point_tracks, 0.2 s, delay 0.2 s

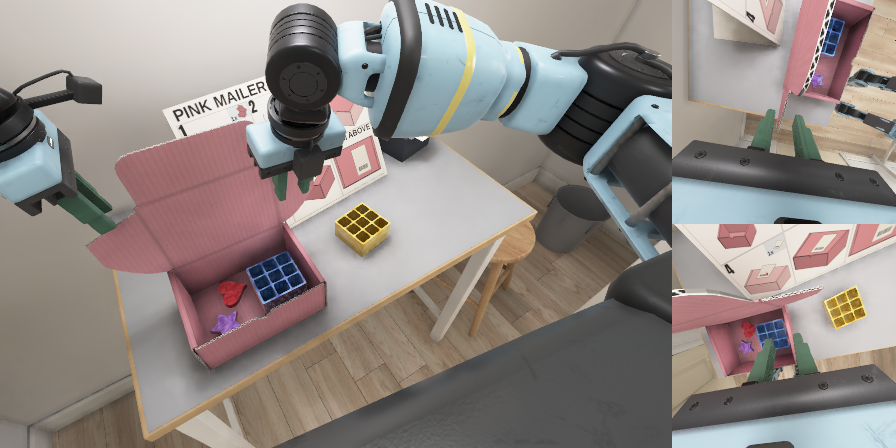R -65 -54 493, -17 49 86, 87 -34 36, 26. L -303 -12 428, 14 58 80, 52 65 -56, 26. Base. Camera 1362, 0 -66 -76
0: (296.8, 126.8, 0.390)
1: (276.6, 191.2, 0.484)
2: (305.2, 181.9, 0.501)
10: (13.7, 141.8, 0.331)
11: (101.9, 225.3, 0.415)
12: (97.5, 202.9, 0.441)
base: (0.000, 0.000, 0.000)

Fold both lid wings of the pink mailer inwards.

0: (309.2, 94.0, 0.391)
1: (283.0, 171.9, 0.473)
2: (302.9, 156.4, 0.500)
10: (14.0, 141.9, 0.332)
11: (102.0, 225.4, 0.415)
12: (97.7, 203.0, 0.441)
